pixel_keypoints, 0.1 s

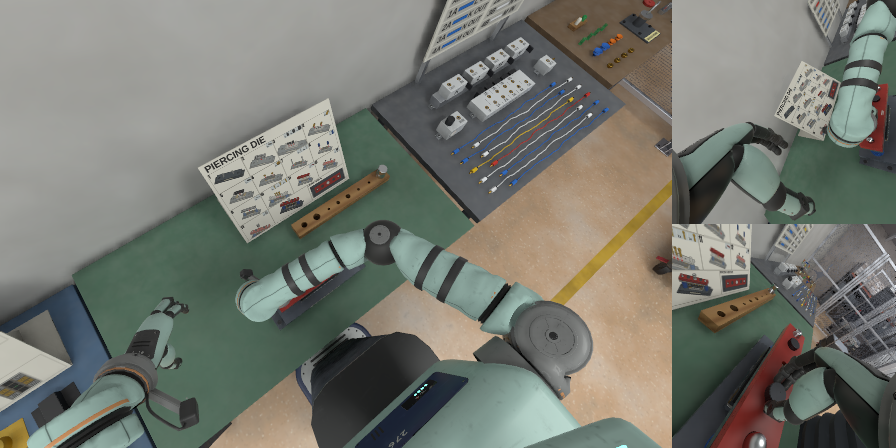R -104 167 847, -9 35 93, 85 -45 25, 23, tips 13 21 105, 20 56 105, 6 57 106. L -254 179 504, -8 36 93, 12 93 -35, 66, tips 12 0 104, 20 -79 105, 5 -79 105. Base. Camera 1844, 8 -36 -93

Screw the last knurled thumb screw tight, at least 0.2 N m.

R460577500455595502467585499t500502499i499498500m500498499 L306660501341704502344625499t500500500i500500500m500499500
